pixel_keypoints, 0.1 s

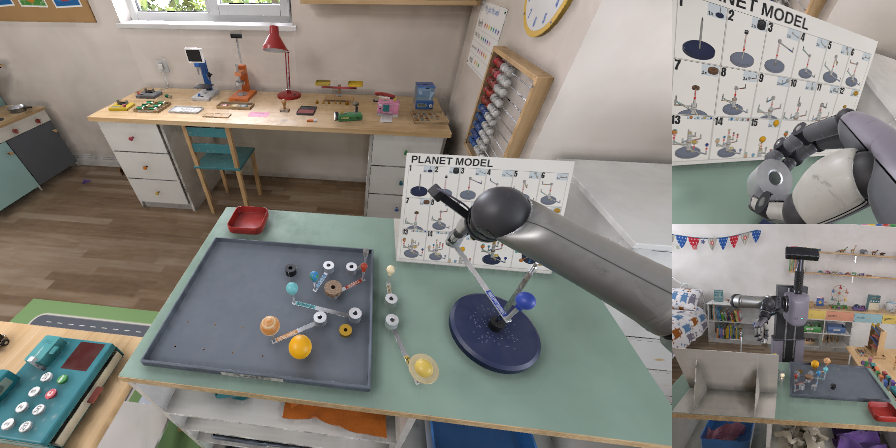R 240 25 594, -25 52 82, 75 -43 51, 22, tips 12 20 104, 20 55 106, 6 56 105, -9 36 48. Base. Head -8 41. Camera 1439, 0 -76 -66

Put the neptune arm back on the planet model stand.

R695442439642513434645501431t503523493i498488496m499489496r500500500 B500500500
